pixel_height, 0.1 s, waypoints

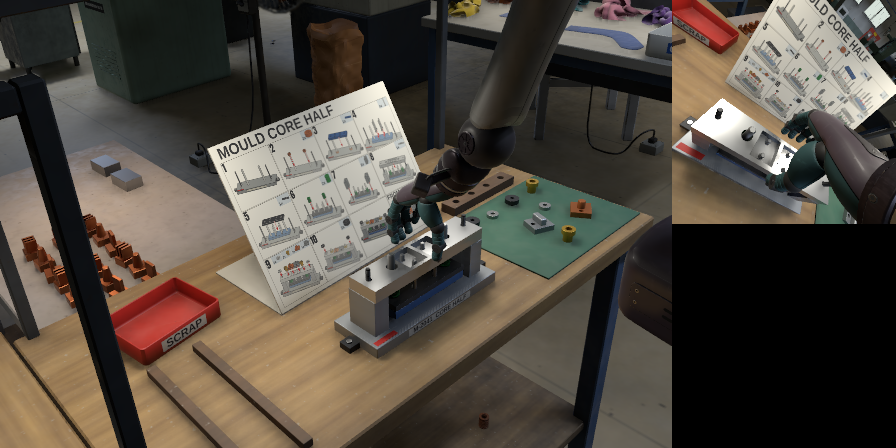R 97 586 931, 1 100 0, -68 0 74, 68, tips 15 5 124, 21 88 126, 4 89 126, -13 89 122, -27 89 109. Base. Camera 702, -3 50 86, 100 6 0

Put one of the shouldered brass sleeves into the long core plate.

R415239123501501500500t500499500i500501500m500500500r500500500l499502500 B500499500
